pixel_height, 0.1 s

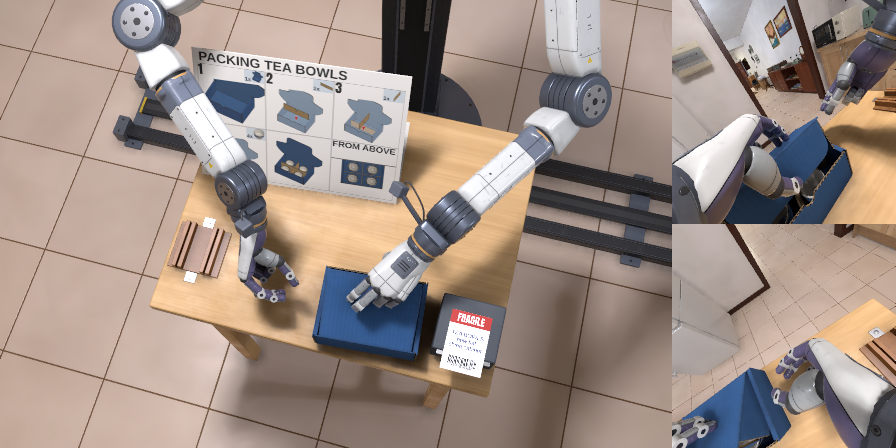R -167 1365 356, 70 58 -41, -71 47 -53, 21, tips 15 29 124, 24 65 126, 6 65 125, -10 40 66, -22 39 60. L -15 1358 350, -42 90 -12, 57 36 74, 57, tips 16 -10 125, 24 -83 126, 6 -81 125, -10 -40 65, -22 -39 59. Base. Camera 1478, -5 94 33, 100 5 0

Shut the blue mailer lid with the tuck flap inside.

R285287113500500500499t499500500i500500500m500499500r500500500l500501500 L365288119499500500497t498498500i500501500m500500500r500500499l500500500 B500500500
